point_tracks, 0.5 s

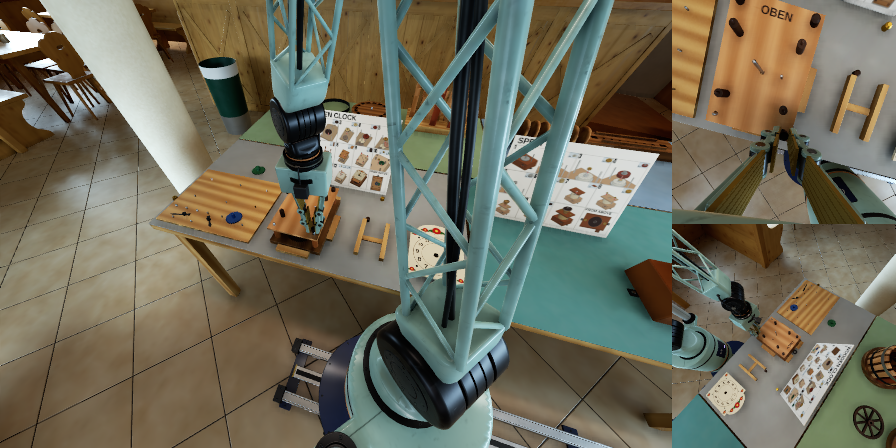R -72 3 706, 1 64 77, 99 11 -11, 16. Base. Head -30 50. Camera 671, 0 -64 -77
0: (308.2, 196.0, 0.613)
1: (306.6, 223.3, 0.708)
2: (317.7, 224.6, 0.704)
base: (0.000, 0.000, 0.000)
head: (-0.520, 0.881)

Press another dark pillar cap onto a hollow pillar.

0: (308.3, 197.6, 0.619)
1: (307.6, 224.6, 0.713)
2: (316.3, 225.6, 0.710)
